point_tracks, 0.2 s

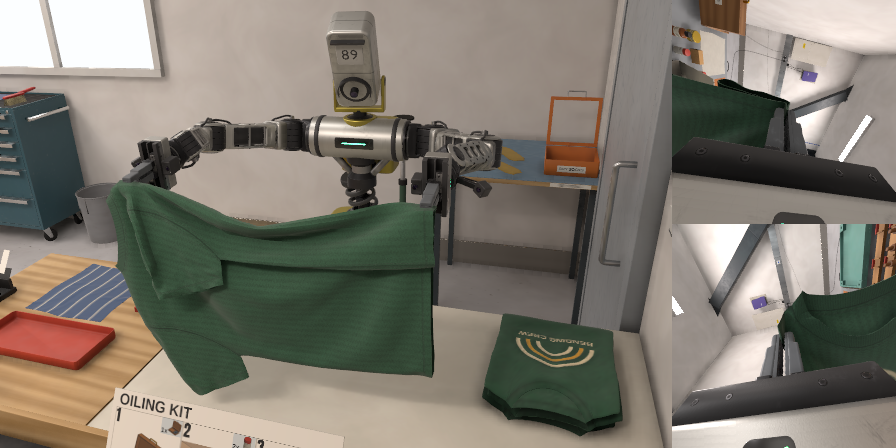R -417 -86 1206, -32 45 -83, 6 89 46, 5. L 157 -30 1027, -32 45 -83, -7 -89 -46, 4. Base. Camera 1729, -4 -91 -40
0: (162.9, 159.3, 1.305)
1: (128.4, 175.1, 1.200)
2: (131.2, 186.5, 1.211)
10: (437.8, 178.5, 1.127)
11: (425.9, 199.4, 1.021)
12: (425.8, 211.7, 1.032)
base: (0.000, 0.000, 0.000)

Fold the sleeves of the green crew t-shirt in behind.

0: (169.1, 160.9, 1.329)
1: (136.3, 179.6, 1.226)
2: (139.6, 191.2, 1.240)
10: (439.4, 179.1, 1.149)
11: (427.8, 204.9, 1.048)
12: (427.8, 214.6, 1.059)
